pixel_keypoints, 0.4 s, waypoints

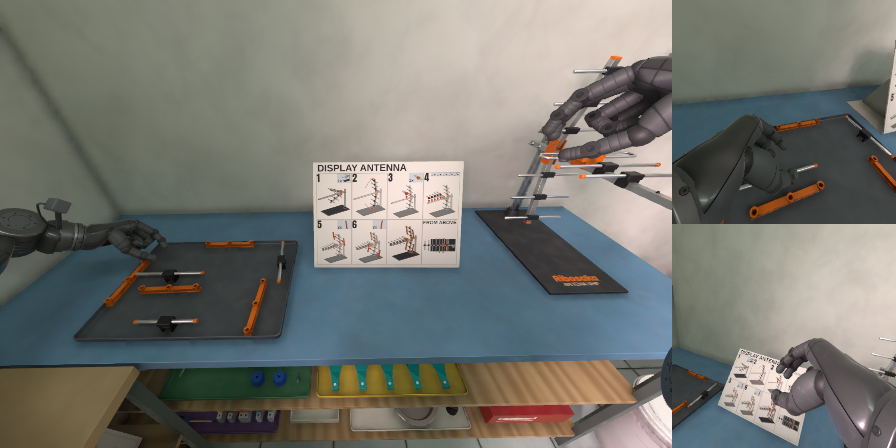R 286 -105 300, -58 39 71, -6 -89 45, 24, tips 15 28 124, 24 66 125, 6 66 125, -10 40 66, -22 39 59. L -451 66 606, 67 61 43, 1 58 -82, 18, tips 15 -24 124, 15 -70 125, 7 -43 74, -10 -40 66, -22 -39 59. Base. Head 9 29. Camera 516, -2 -81 -58

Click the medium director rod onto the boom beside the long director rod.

R878244497736395495718353502t500500500i500499500m500500500r500500499l500500500 L275510544318559541327543539t500500500i500501501m500499499r500500500l500500500 B500500500 E500500
